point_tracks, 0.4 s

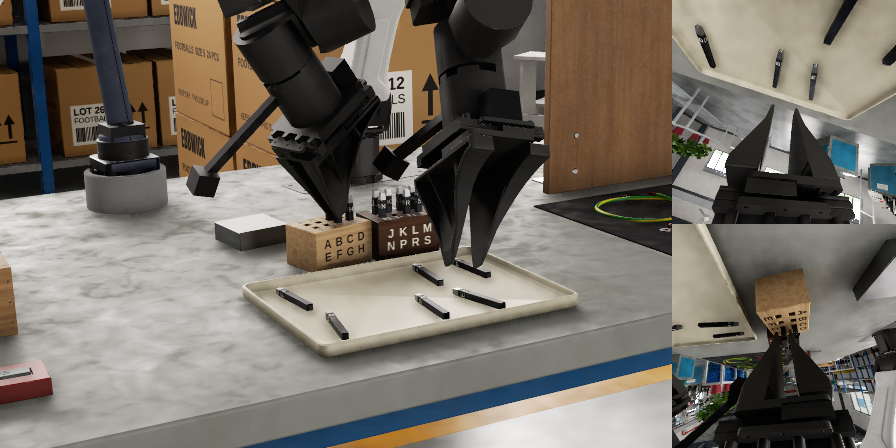R -4 -19 1110, 48 68 55, -62 -18 76, 13. L 109 25 960, 6 95 -31, 92 7 39, 25. Camera 330, -3 -97 -26
0: (268.7, 115.0, 1.044)
1: (341.0, 207.1, 1.097)
2: (320.6, 201.5, 1.122)
10: (448.6, 123.3, 0.998)
11: (484.3, 253.5, 0.969)
12: (438.6, 250.4, 0.952)

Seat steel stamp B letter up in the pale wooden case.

0: (261.0, 82.9, 1.037)
1: (336.1, 177.8, 1.086)
2: (315.3, 174.7, 1.112)
10: (444.1, 126.9, 0.994)
11: (483.0, 257.3, 0.967)
12: (436.9, 256.0, 0.950)
